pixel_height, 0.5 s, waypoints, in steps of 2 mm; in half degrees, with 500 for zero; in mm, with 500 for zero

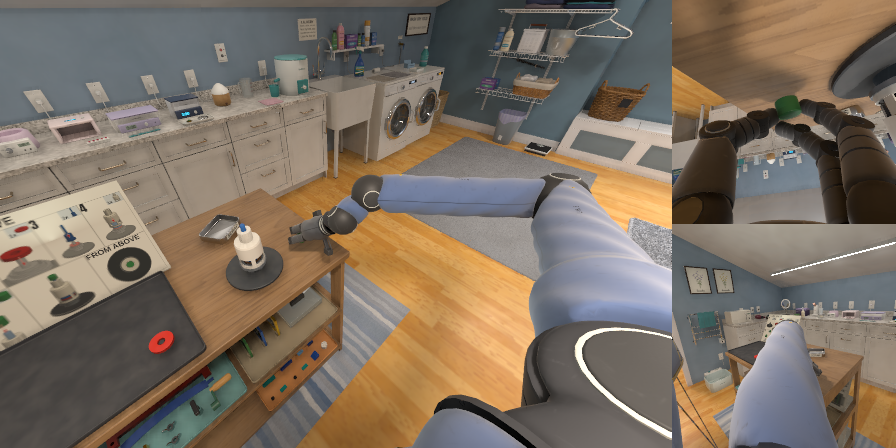R -116 588 644, -50 68 54, -83 -20 -52, 7, tips 0 -17 175, 15 28 179, -15 -1 170. Camera 1430, 0 65 76, 100 0 0

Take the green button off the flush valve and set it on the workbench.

R304240403501502500493t500505498i500490497m500500500
